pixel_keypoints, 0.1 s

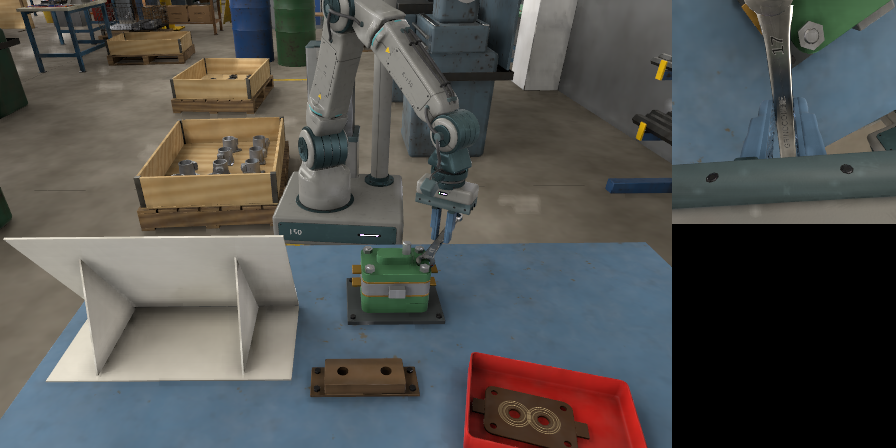R 219 23 973, 1 86 51, -86 -26 45, 16. Base. Camera 635, -1 -86 -51

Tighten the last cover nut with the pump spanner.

R610439493608519497599515490 B500500500
